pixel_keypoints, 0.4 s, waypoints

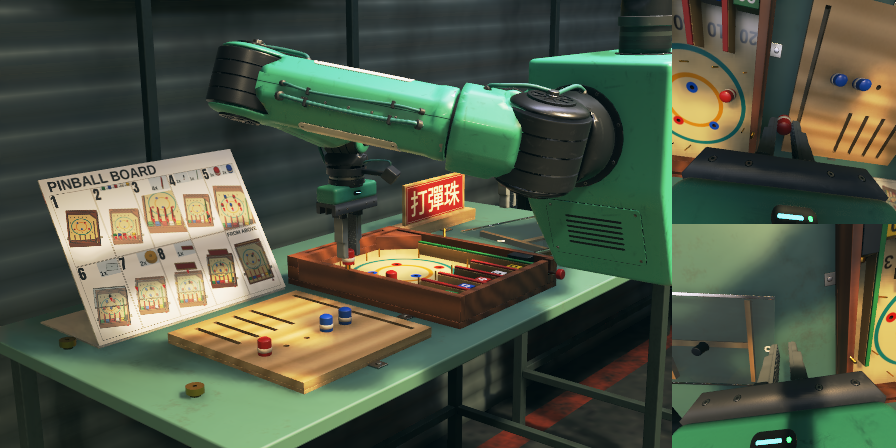R 369 -49 1965, 3 97 23, -68 19 -71, 14. L 22 46 1639, 3 97 22, -68 18 -71, 20. Base. Camera 519, -2 -97 -23

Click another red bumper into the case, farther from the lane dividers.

R670382500 L543422583541514587548510577 B500500500
